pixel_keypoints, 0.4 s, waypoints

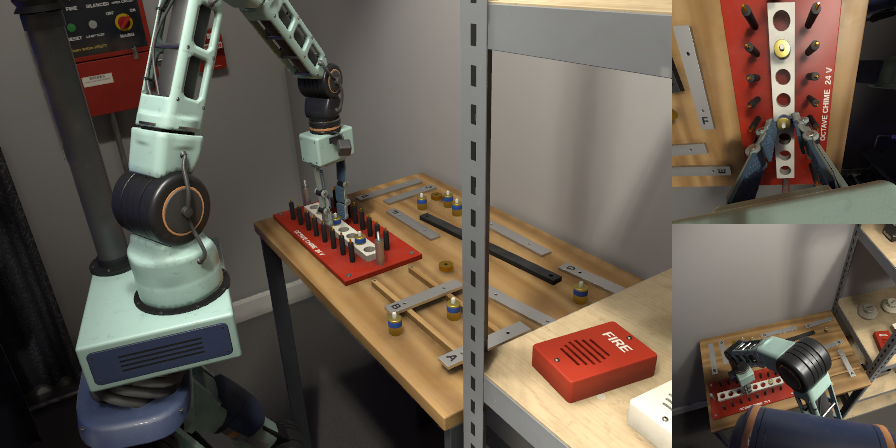R -3 -25 1255, 10 89 44, -75 35 -56, 30. Base. Camera 577, -10 -89 -44

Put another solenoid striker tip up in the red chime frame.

R508362494522436496503450492
